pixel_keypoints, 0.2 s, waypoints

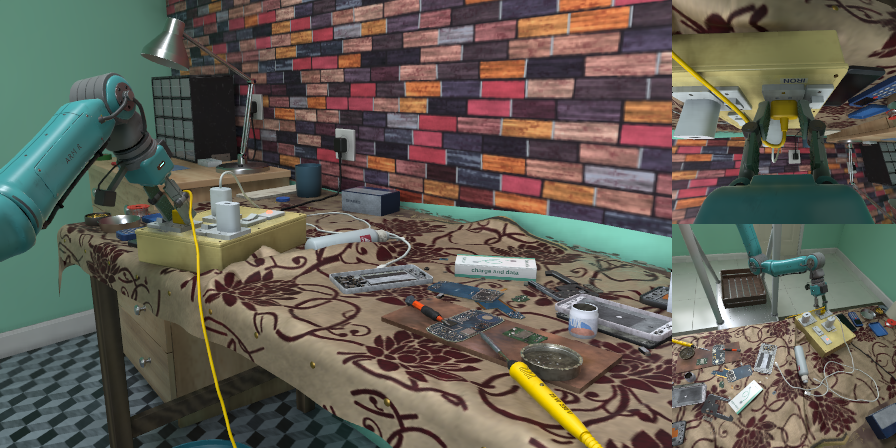R -278 -21 1037, 30 70 65, -86 -9 50, 36. Camera 303, -2 -97 -23

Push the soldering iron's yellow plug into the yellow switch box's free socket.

R307402500356483496327478503
